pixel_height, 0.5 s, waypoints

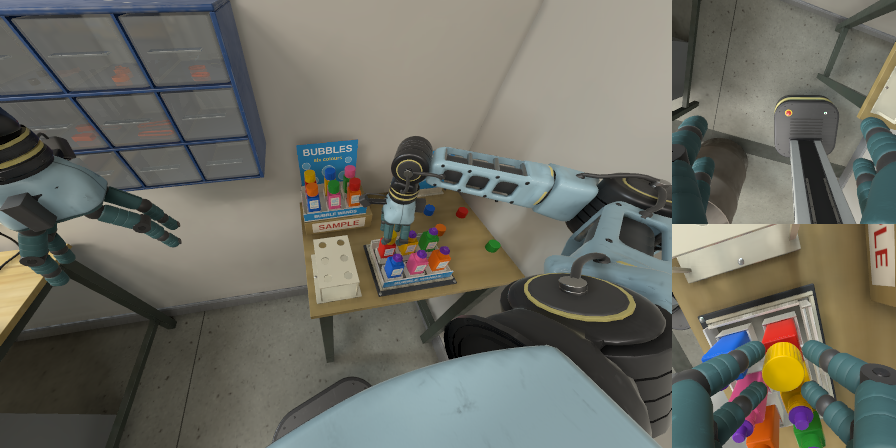R 143 457 360, 1 100 1, 9 -1 100, 27, tips 18 -22 131, 19 22 131, -19 22 131, -19 -22 131. L -306 261 181, 0 100 0, 89 0 46, 112, tips 19 66 131, 19 -66 131, -19 -66 131, -19 66 131. Base. Camera 576, 0 76 65, 100 0 0

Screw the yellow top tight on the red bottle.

R390233120500427500487t500507500i500493500m500493500r500506500 L118247316500500500500 B500500500
